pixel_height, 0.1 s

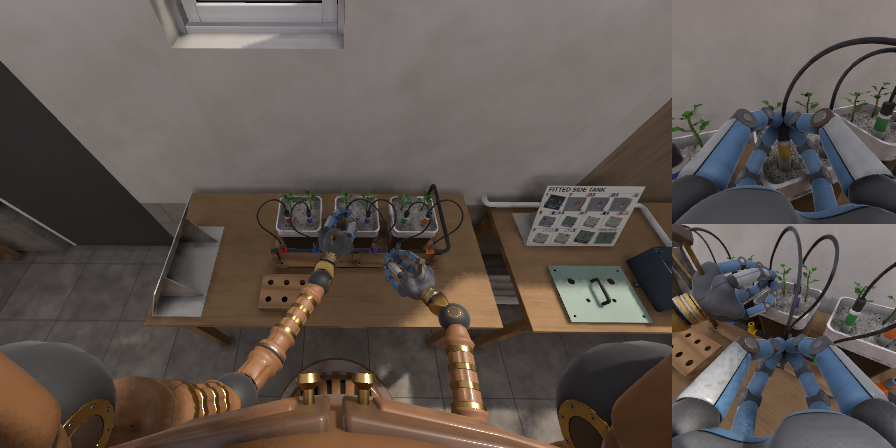R 189 878 426, -47 34 81, 73 67 15, 5, tips 0 -9 177, 11 4 178, 2 16 175, -13 -4 174. L 39 866 603, 32 -5 95, 68 -69 -27, 16, tips 0 13 178, 14 -2 178, 2 -22 177, -21 3 176. Base. Head 0 57. Camera 1116, 0 84 54, 100 0 0

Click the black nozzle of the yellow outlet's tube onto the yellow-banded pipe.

R390256239500500500495t500525482i464497469m498468477r529504477 L345215240499500500484t500482489i475502484m498523487r520497488 B500500500
